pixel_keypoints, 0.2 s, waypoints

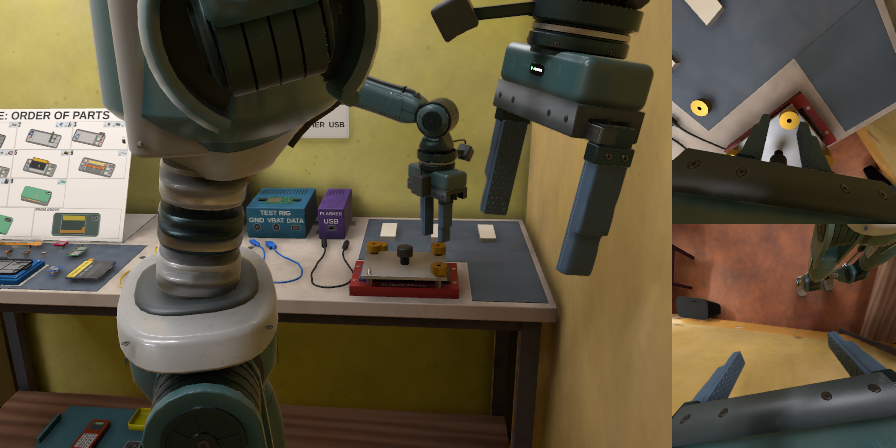R 140 0 482, -14 94 31, -21 -33 92, 110. L 181 14 1226, 3 94 33, 51 27 -82, 36. Base. Camera 500, -3 -94 -33

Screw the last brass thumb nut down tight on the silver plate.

R736244500 L588398511602496516572489506 B500500500
